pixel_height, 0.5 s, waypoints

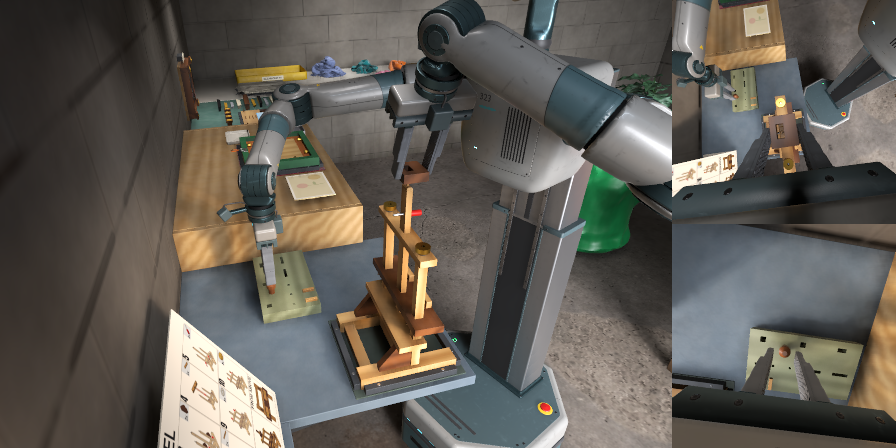R -186 670 906, 0 100 0, -26 0 97, 38. L 128 321 742, -10 93 36, 97 0 25, 47. Base. Camera 759, -1 50 86, 100 3 0

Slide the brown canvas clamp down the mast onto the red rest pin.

R268273088 L412172429500500500490 B500500500
